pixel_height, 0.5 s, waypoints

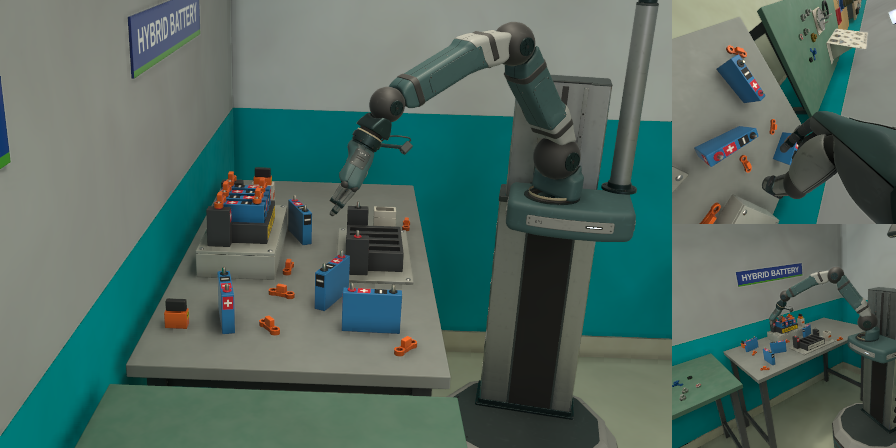R 19 569 1662, -40 85 35, -26 26 -93, 27, tips 15 17 125, 15 76 126, 6 44 74. Base. Camera 798, 1 35 94, 100 -3 0

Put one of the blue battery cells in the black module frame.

R337202229500500500499t500500500i500500500m500500501 B500500600
